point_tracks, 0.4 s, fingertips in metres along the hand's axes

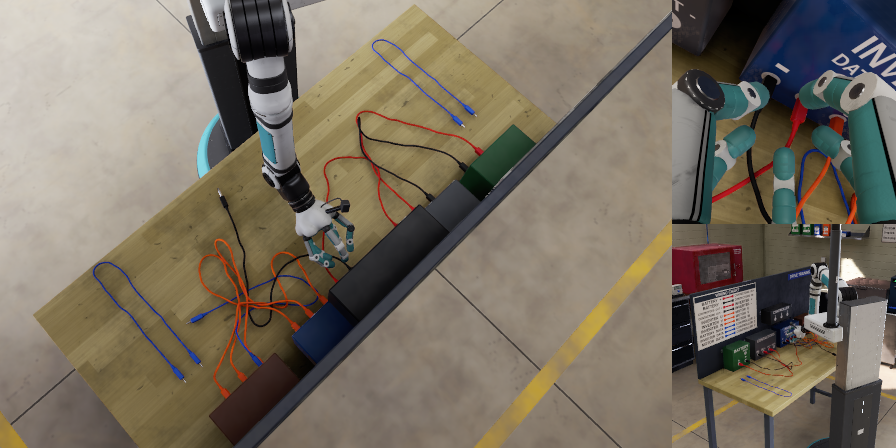R 5 72 1289, 51 77 38, -85 53 5, 46, tips 0 -31 147, 30 -9 147, 18 25 147, -18 25 147, -29 -10 147. Base. Camera 1351, 4 -31 -95
0: (311.0, 214.3, 1.244)
1: (348.3, 245.6, 1.287)
2: (325.5, 259.8, 1.291)
3 thumb: (0.000, -0.031, 0.147)
4 index: (0.030, -0.009, 0.147)
5 middle: (0.018, 0.025, 0.147)
6 ring: (-0.018, 0.025, 0.147)
7 little: (-0.029, -0.010, 0.147)
base: (0.000, 0.000, 0.000)

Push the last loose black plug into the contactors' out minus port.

0: (309.1, 216.3, 1.244)
1: (346.6, 247.4, 1.287)
2: (323.7, 261.6, 1.291)
4 index: (0.030, -0.009, 0.146)
6 ring: (-0.019, 0.026, 0.147)
7 little: (-0.030, -0.010, 0.147)
base: (0.035, -0.079, 0.000)
